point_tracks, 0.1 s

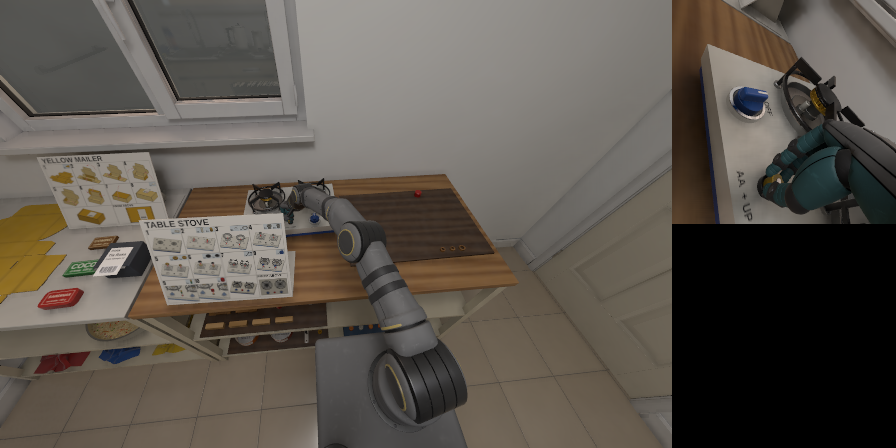R -190 -19 910, 0 68 74, -71 -52 48, 6, tips 13 29 104, 20 46 106, 5 49 105. Base. Head -6 49. Camera 754, 0 -66 -75
0: (283.3, 195.7, 0.821)
1: (290.3, 220.0, 0.904)
2: (286.4, 216.8, 0.916)
3: (0.013, 0.029, 0.104)
4: (0.020, 0.046, 0.106)
5: (0.005, 0.049, 0.105)
base: (0.000, 0.000, 0.000)
head: (-0.099, 0.851)

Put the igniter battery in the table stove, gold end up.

0: (283.3, 195.7, 0.821)
1: (289.8, 219.6, 0.905)
2: (286.8, 217.1, 0.914)
3: (0.013, 0.034, 0.102)
4: (0.020, 0.044, 0.105)
5: (0.005, 0.046, 0.104)
